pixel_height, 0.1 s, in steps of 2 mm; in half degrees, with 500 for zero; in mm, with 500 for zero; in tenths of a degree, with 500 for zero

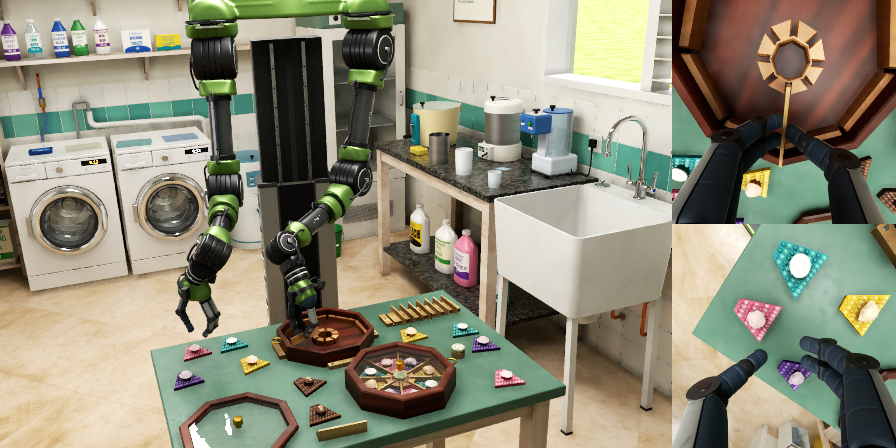R -393 826 1587, 0 100 1, 92 0 -39, 35, tips 0 -27 145, 12 25 147, -12 25 147. L -121 867 1622, 0 100 0, 68 0 -73, 0, tips 0 8 144, 12 -8 146, -12 -8 146. Base. Camera 1747, -1 33 94, 100 4 0

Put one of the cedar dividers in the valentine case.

R198327460500500500501t500500500i500500500m500500500 L304336433t500488494i500510496m500510496 B500500500
